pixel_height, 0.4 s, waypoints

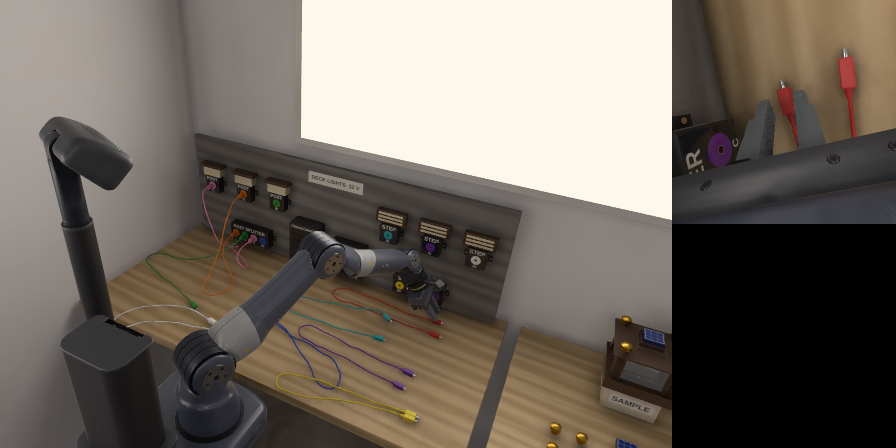R 350 997 1228, 51 86 -2, -40 21 -89, 21. Base. Camera 1037, 2 49 87, 100 -4 0

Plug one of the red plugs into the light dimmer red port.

R434318017500500500500 B500500500
